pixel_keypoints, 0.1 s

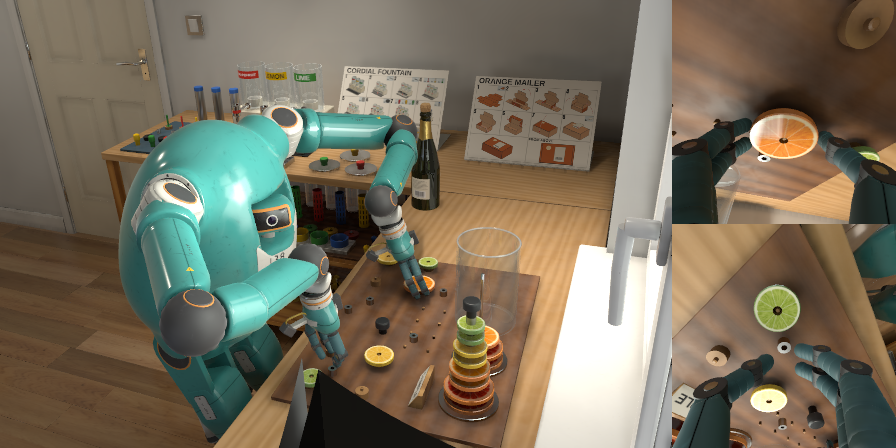R -10 261 1330, 17 81 56, -55 -39 74, 22, tips 0 -20 145, 12 19 146, -12 19 146. L 196 140 1601, 41 81 42, -4 -44 90, 70, tips 0 45 145, 12 -43 147, -12 -43 147. Base. Camera 880, -6 -89 -44

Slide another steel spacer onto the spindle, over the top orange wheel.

R483628500499702501490687498t500500500i500499500m500500500 L562525500578574495582597505t500497500i500503500m500503500 B500500500
